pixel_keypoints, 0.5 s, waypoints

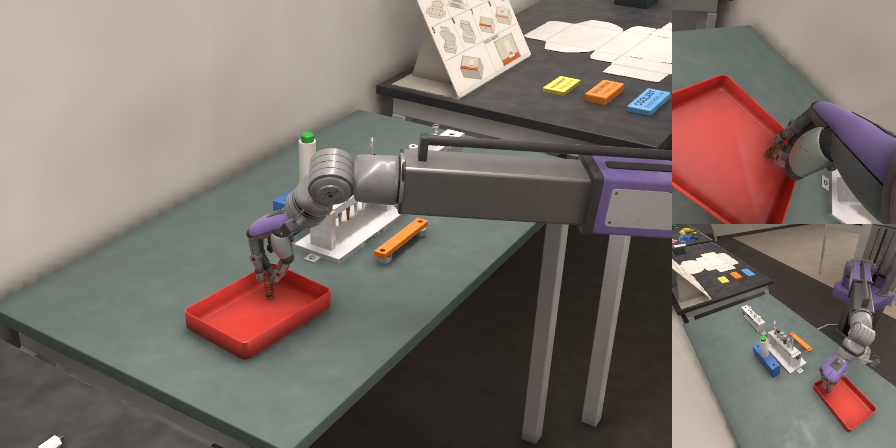R -105 84 1509, 0 88 47, -82 -26 51, 3, tips 15 40 121, 24 63 123, 6 53 121, -8 29 64, -17 31 56. Base. Camera 824, 0 -89 -47

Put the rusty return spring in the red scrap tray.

R432477500441579499428571501t499495500i499503500m500505500r500500500l500500500 B500500500
